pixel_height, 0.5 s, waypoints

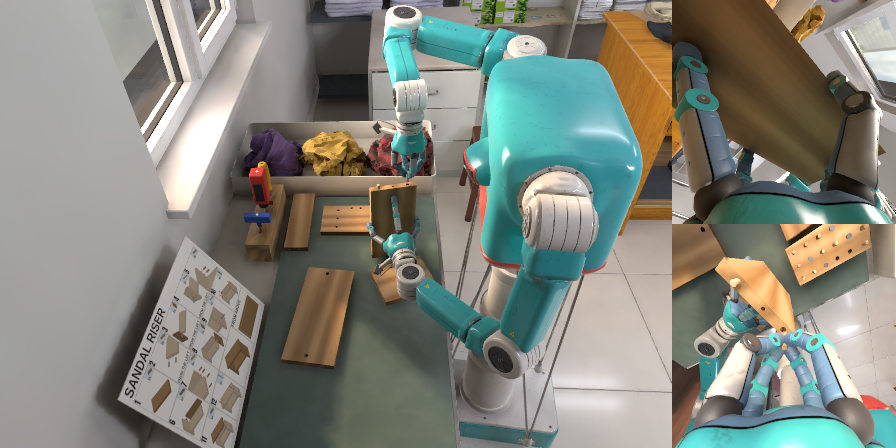R 129 793 1033, 1 100 0, 98 -1 22, 3, tips 0 -8 123, 9 0 123, 0 8 123, -7 0 122. L 91 954 1021, -12 0 99, -99 0 -12, 113, tips 0 63 124, 93 0 111, 0 -63 125, -93 0 111. Base. Camera 1090, -5 68 73, 100 7 0

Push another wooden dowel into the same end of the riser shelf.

R407175287500500500497t500509495i487500493m500487492r512500493 L392222136500500500485t500458497i495500504m500560488r504500503 B500500500
